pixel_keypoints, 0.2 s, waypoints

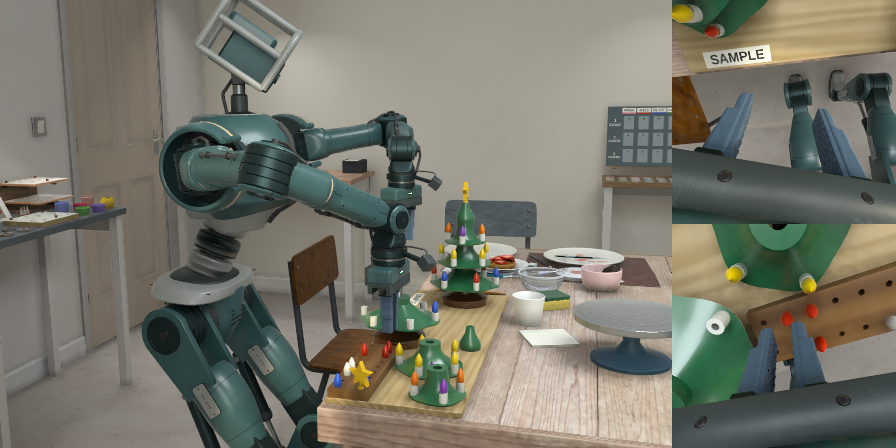R 104 194 1471, 2 98 18, -41 17 -90, 16. L 155 31 1811, 1 98 18, -62 15 -77, 55. Base. Camera 535, -2 -98 -18

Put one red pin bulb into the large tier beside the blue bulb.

R551567500554652500548661500 L564442500555521500572513500
